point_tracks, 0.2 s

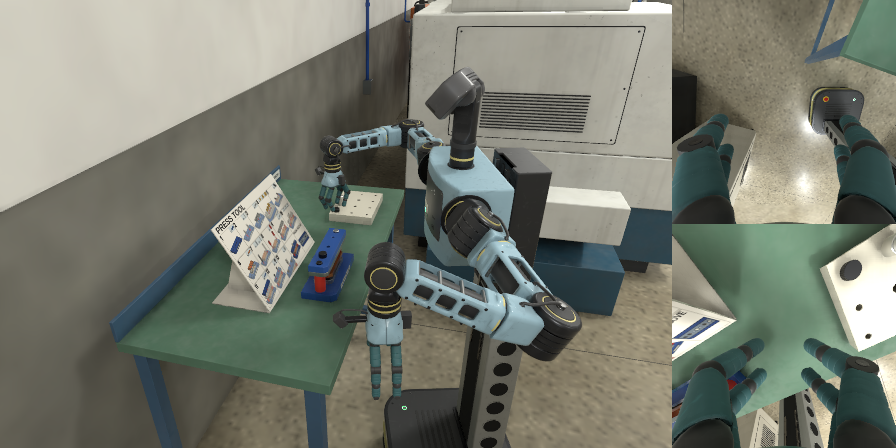R -4 -73 1720, 6 89 45, 72 -35 60, 40, tips 19 -28 131, 19 28 131, -19 28 131, -19 -28 131. L 89 268 888, 3 88 47, -1 -47 88, 112, tips 19 66 131, 19 -66 131, -19 -66 131, -19 66 131. Base. Camera 1738, -3 -88 -47
0: (332.1, 172.8, 1.666)
1: (328.1, 206.0, 1.702)
2: (339.7, 200.7, 1.738)
3: (0.019, -0.028, 0.131)
4: (0.019, 0.028, 0.131)
5: (-0.019, 0.028, 0.131)
6: (-0.019, -0.028, 0.131)
10: (383.1, 313.7, 0.832)
11: (378.6, 339.6, 0.946)
12: (385.5, 390.7, 0.830)
13: (0.019, 0.066, 0.131)
14: (0.019, -0.066, 0.131)
15: (-0.019, -0.066, 0.131)
16: (-0.019, 0.066, 0.131)
base: (0.000, 0.000, 0.000)

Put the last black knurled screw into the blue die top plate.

0: (333.2, 171.2, 1.702)
1: (331.1, 204.0, 1.736)
2: (339.8, 197.9, 1.779)
4: (0.019, 0.029, 0.131)
